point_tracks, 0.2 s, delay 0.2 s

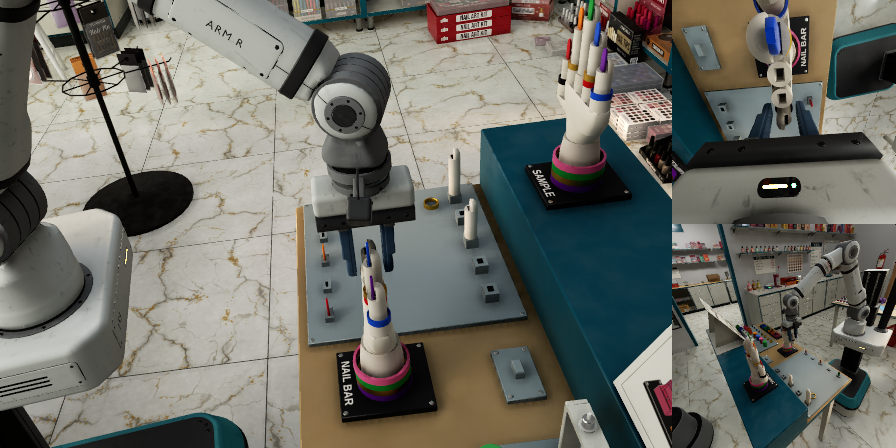R 41 46 780, 11 78 62, -99 13 2, 33. Camera 649, -12 -79 -60
0: (359.9, 180.2, 0.706)
1: (390.3, 258.0, 0.780)
2: (346.9, 263.6, 0.781)

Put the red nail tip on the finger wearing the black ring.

0: (338.9, 129.5, 0.682)
1: (364.9, 215.8, 0.756)
2: (335.2, 219.7, 0.756)
